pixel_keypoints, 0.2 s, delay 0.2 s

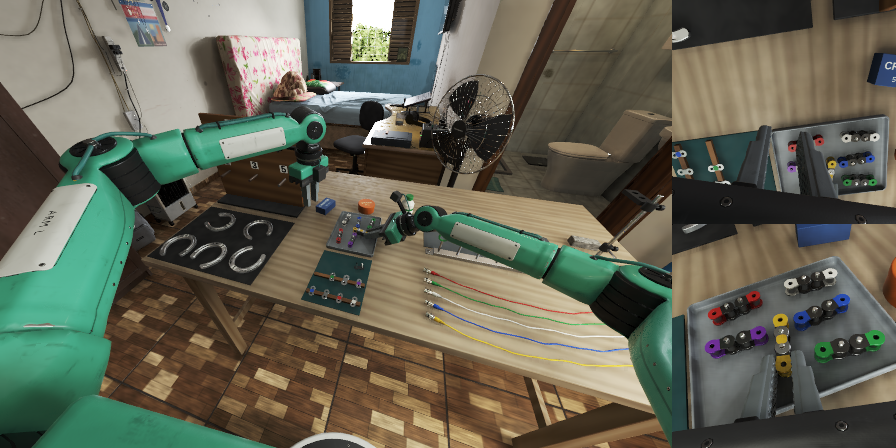R 111 32 747, -69 22 68, 49 -55 67, 14. L -74 -73 662, -3 77 64, 58 -51 64, 24. Camera 518, 0 -78 -63

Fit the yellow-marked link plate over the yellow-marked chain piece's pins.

R564502502531516508533512496 L472405499479457499469467500
